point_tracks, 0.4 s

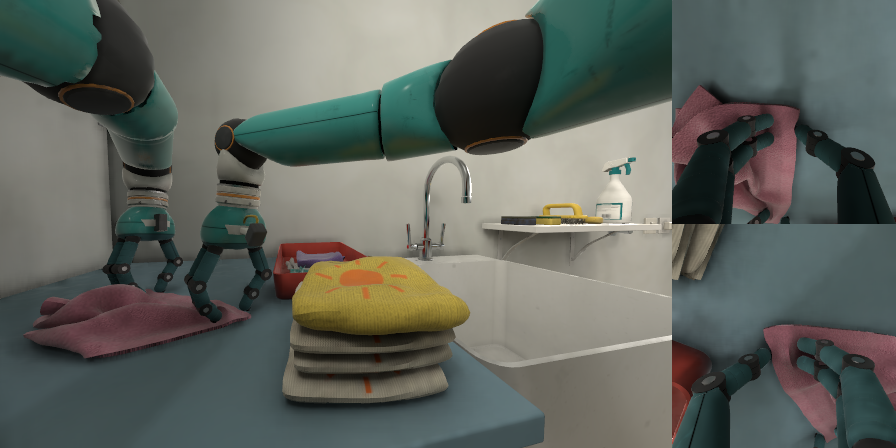R -159 120 336, -11 99 6, -70 -3 -72, 29, tips 0 -23 145, 12 23 146, -12 22 146. L -347 117 413, 6 100 -8, 34 5 94, 23, tips 0 21 145, 12 -19 146, -12 -18 146. Base. Head -3 3. Camera 155, 0 -100 -5
0: (235.6, 223.8, 0.329)
1: (244.9, 299.8, 0.353)
2: (211.3, 307.0, 0.318)
3: (0.000, -0.023, 0.145)
4: (0.012, 0.023, 0.146)
5: (-0.012, 0.022, 0.146)
10: (147.3, 221.4, 0.422)
11: (159.3, 283.9, 0.433)
12: (133.1, 288.8, 0.393)
13: (0.000, 0.021, 0.145)
14: (0.012, -0.019, 0.146)
15: (-0.012, -0.018, 0.146)
base: (0.000, 0.000, 0.000)
head: (-0.051, 0.050)

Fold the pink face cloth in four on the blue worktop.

0: (235.6, 225.1, 0.329)
1: (240.6, 301.9, 0.348)
2: (216.0, 307.2, 0.323)
3: (0.000, -0.016, 0.145)
4: (0.012, 0.016, 0.146)
5: (-0.012, 0.015, 0.146)
10: (147.5, 222.5, 0.422)
11: (156.9, 285.4, 0.429)
12: (136.1, 289.3, 0.397)
13: (0.000, 0.017, 0.145)
14: (0.012, -0.014, 0.146)
15: (-0.012, -0.012, 0.146)
head: (-0.049, 0.051)
